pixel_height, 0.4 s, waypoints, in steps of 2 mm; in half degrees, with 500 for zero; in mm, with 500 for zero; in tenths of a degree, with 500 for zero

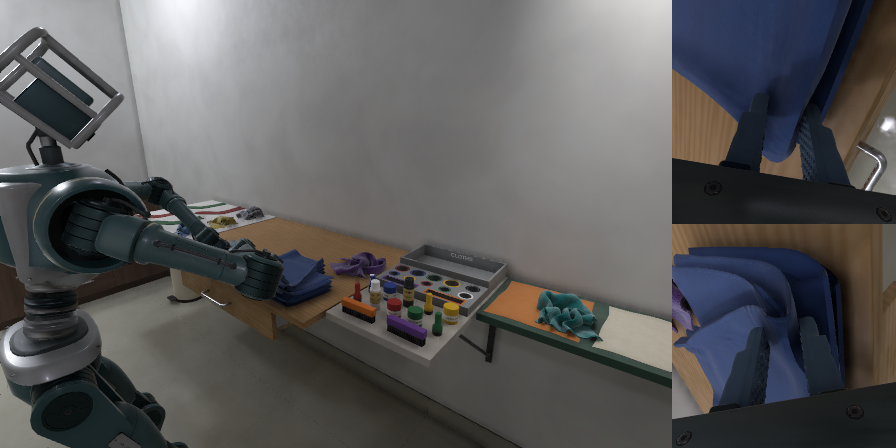R -182 517 1039, 42 77 48, -51 64 -58, 24. L -335 525 1178, 41 77 49, -52 63 -57, 24. Base. Camera 1403, 0 29 96, 100 1 0

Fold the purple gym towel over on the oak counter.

R269286450493501506500 L233270447493500506500 B500500500
